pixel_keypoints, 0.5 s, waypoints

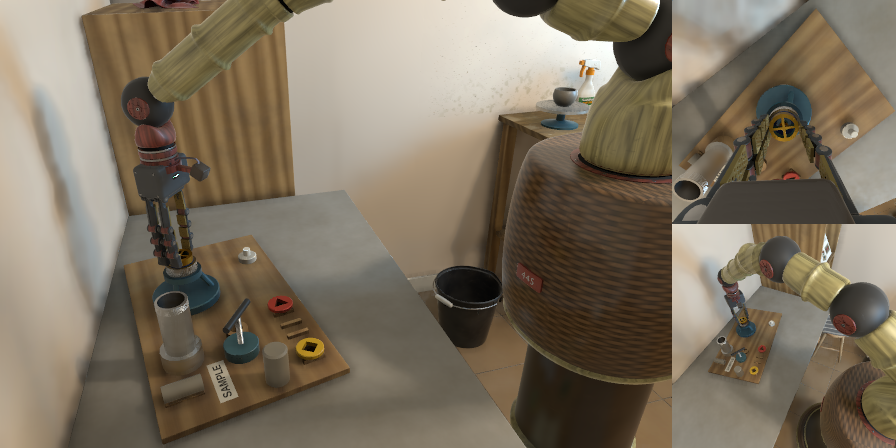R -301 47 933, 3 89 46, 28 -45 85, 47. Base. Camera 1441, -2 -89 -46

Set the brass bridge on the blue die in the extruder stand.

R331453504338551504346527502
